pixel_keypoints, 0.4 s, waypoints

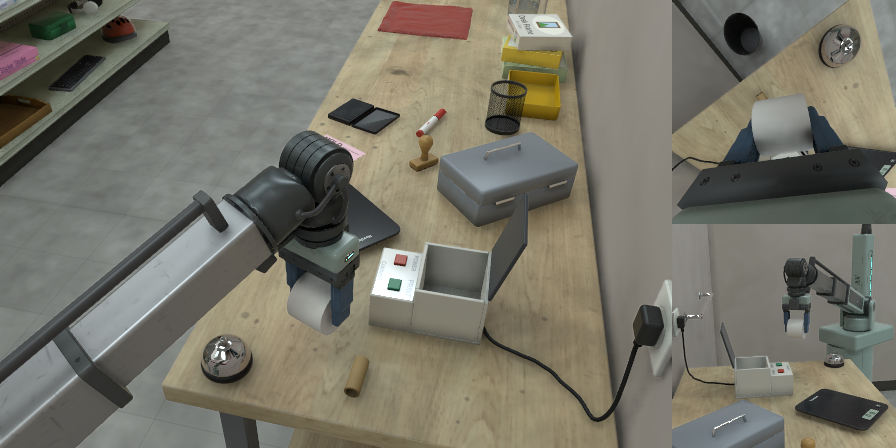R -22 106 842, 0 78 62, -80 -37 47, 61. Camera 760, 0 -78 -62

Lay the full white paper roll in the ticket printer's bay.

R542466535553593524527545540
